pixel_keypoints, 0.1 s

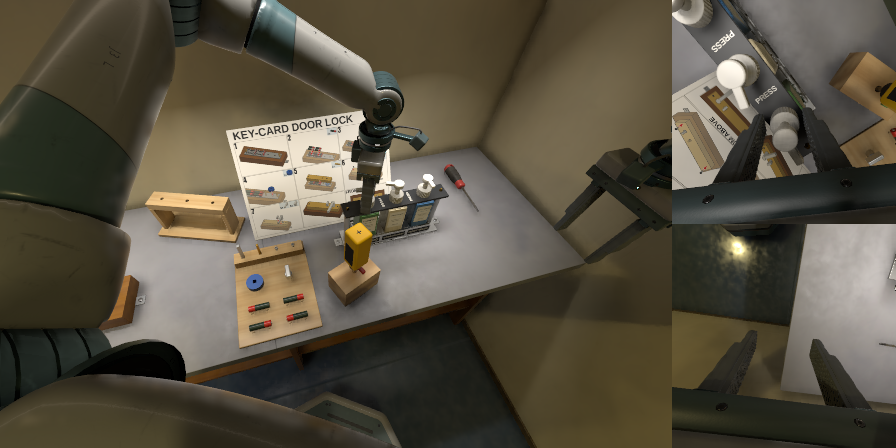R 464 31 538, 0 62 78, -26 -76 60, 68. L 79 -59 696, 0 63 78, -24 76 -61, 48. Base. Camera 661, 0 -62 -78

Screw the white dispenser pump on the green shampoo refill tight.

R790458500 L535406500529473511532454490 B500500500
